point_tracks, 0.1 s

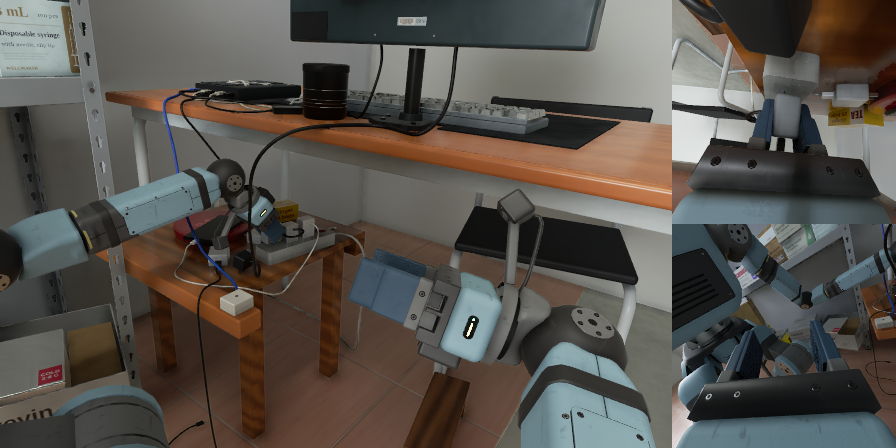R 36 48 413, -91 -34 22, 25 -5 97, 60. L -142 15 1002, 42 60 68, -68 -30 67, 25. Camera 444, 4 -93 -36
0: (506.5, 326.6, 0.387)
1: (366.4, 283.0, 0.375)
2: (381.3, 269.0, 0.452)
10: (239.9, 195.0, 0.920)
11: (264.7, 226.7, 1.017)
12: (276.6, 233.0, 0.987)

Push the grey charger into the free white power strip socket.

0: (506.4, 326.7, 0.387)
1: (366.4, 283.2, 0.375)
2: (381.3, 269.1, 0.452)
10: (239.8, 196.1, 0.921)
11: (267.9, 229.4, 1.010)
12: (273.2, 232.2, 0.996)
